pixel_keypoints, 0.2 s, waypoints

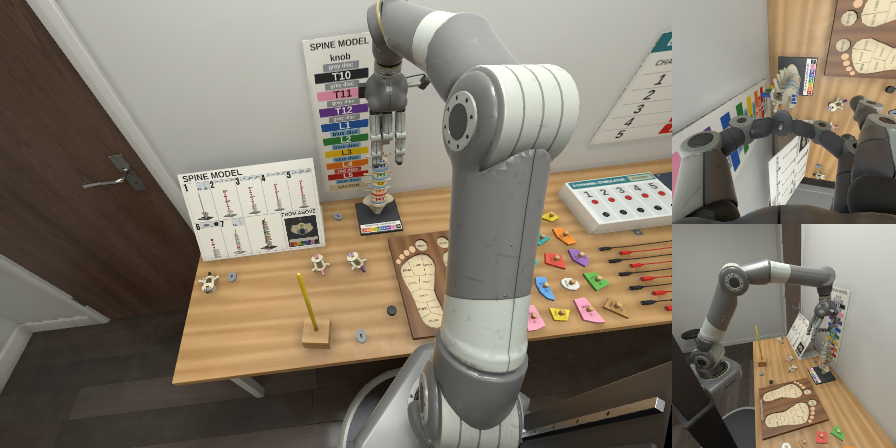R 124 -247 830, 6 51 86, 8 86 -51, 21, tips 0 -25 158, 30 94 176, 0 19 160, -30 98 176. Base. Camera 858, -8 -63 -77

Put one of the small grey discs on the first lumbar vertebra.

R551314516543365509545375518t500505498i500501499m500495498r500500500 B500500499
